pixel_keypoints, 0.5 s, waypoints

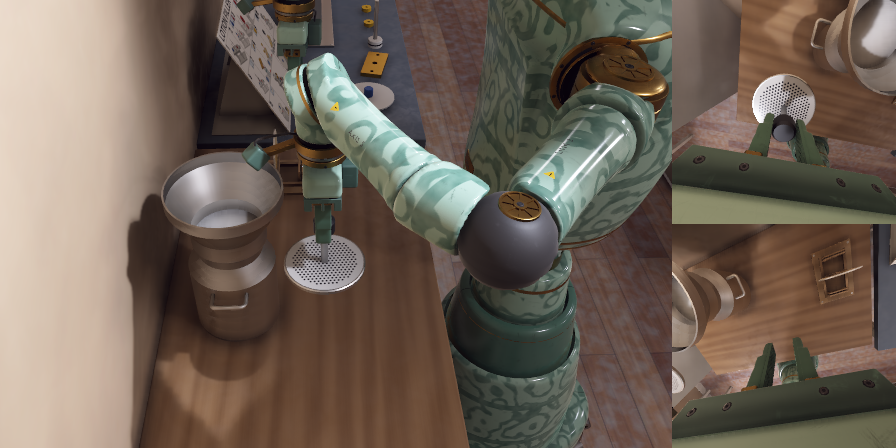R -71 -248 1208, -1 81 59, 5 -59 80, 26. L -17 2 937, 0 74 67, -2 -67 74, 29. Base. Camera 987, 0 -73 -68

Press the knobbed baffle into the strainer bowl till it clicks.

R458190500 L425279499431388488431400510 B500500500
